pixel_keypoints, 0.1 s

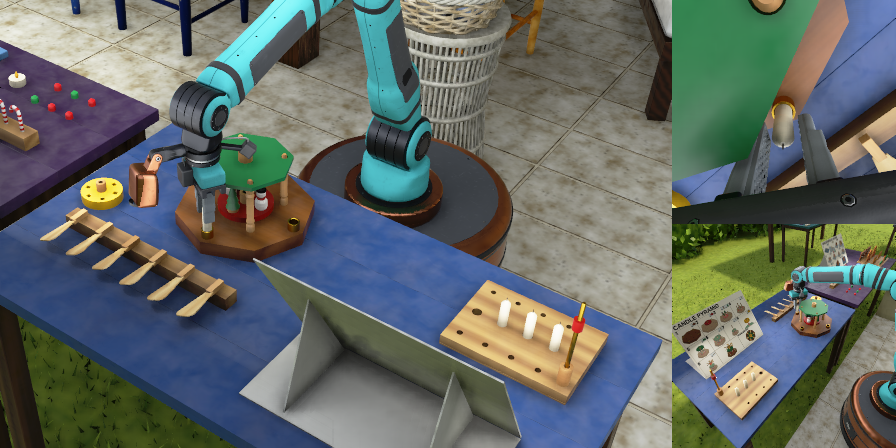R -245 -24 1849, -4 78 62, 43 58 -69, 25. Camera 1230, 5 -78 -62

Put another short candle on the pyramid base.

R367397498366464499375487497
